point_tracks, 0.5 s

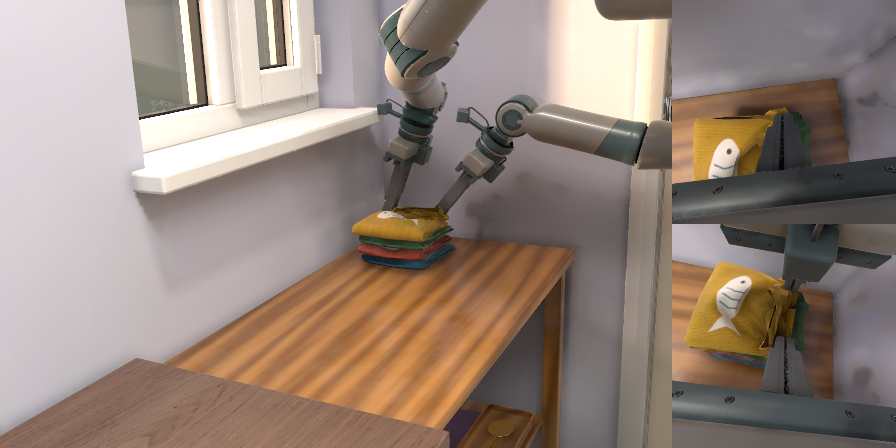R 220 -30 1583, -49 68 55, 49 -31 82, 2. L 117 -38 1642, -24 85 46, 49 -31 82, 2. Base. Camera 1285, -5 -96 -27
0: (474.1, 167.2, 1.517)
1: (438.4, 210.2, 1.574)
2: (442.3, 207.1, 1.592)
10: (405.2, 155.9, 1.587)
11: (391.5, 204.0, 1.651)
12: (387.1, 206.9, 1.633)
base: (0.000, 0.000, 0.000)

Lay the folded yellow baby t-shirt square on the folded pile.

0: (474.2, 168.7, 1.519)
1: (438.5, 211.6, 1.576)
2: (442.4, 208.5, 1.594)
10: (405.5, 156.9, 1.588)
11: (391.7, 205.0, 1.652)
12: (387.5, 207.8, 1.635)
